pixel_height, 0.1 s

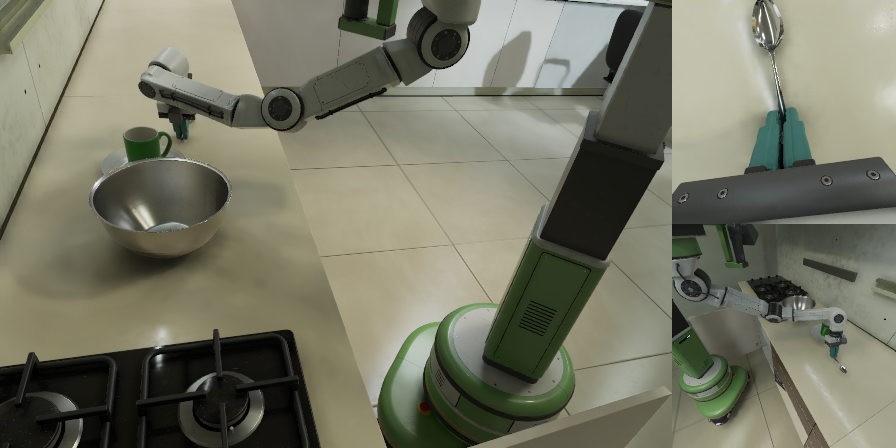R -371 663 1260, -2 96 29, 100 0 7, 8. Camera 1083, 6 60 80, 99 -10 0

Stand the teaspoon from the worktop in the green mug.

R181132419500500500492
